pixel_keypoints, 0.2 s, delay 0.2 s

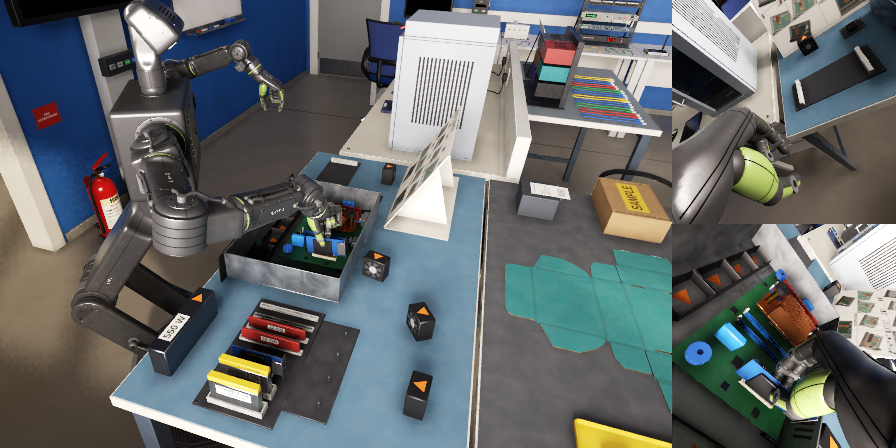R -32 40 1145, 15 84 52, 20 -54 81, 5, tips 16 37 125, 24 58 126, 7 55 126, -10 43 55, -22 42 51. L -233 -424 1615, -3 83 56, -100 -5 3, 15, tips 15 -26 124, 15 -68 125, 6 -43 74, -10 -40 66, -21 -39 59. Base. Camera 745, 3 -83 -56

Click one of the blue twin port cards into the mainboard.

R484464498487525504488519498t501520492i499492497m499488495r500499500l500500500 L435278500433327500439327500t500501500i500500500m500500499r500500500l501500499
